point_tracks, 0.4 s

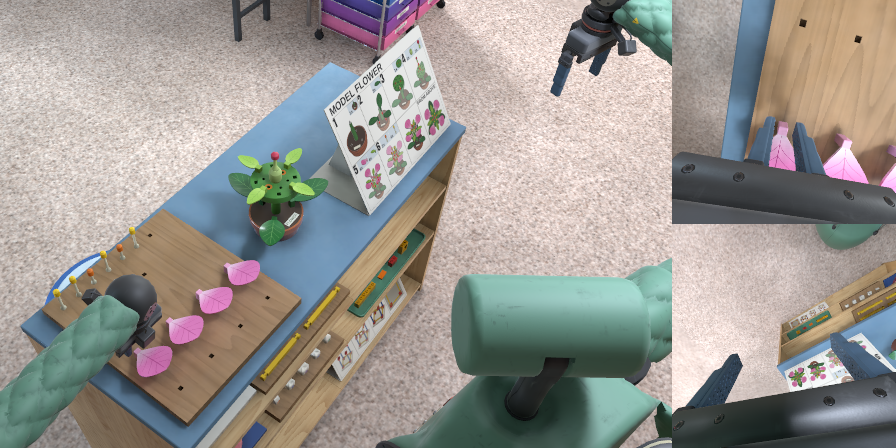R 489 -296 1398, -5 64 77, -80 44 -42, 110. L -404 239 1368, -23 52 82, 58 -61 54, 24. Camera 1293, 5 -64 -77
0: (595.8, 27.2, 1.306)
1: (595.9, 66.8, 1.425)
2: (554.2, 89.0, 1.371)
10: (130.8, 319.0, 1.269)
11: (140.0, 335.6, 1.379)
12: (123.8, 351.1, 1.356)

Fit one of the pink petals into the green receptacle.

0: (595.9, 27.2, 1.306)
1: (596.0, 66.9, 1.425)
2: (554.3, 89.1, 1.371)
10: (132.9, 322.4, 1.281)
11: (141.9, 338.7, 1.391)
12: (125.7, 354.0, 1.368)
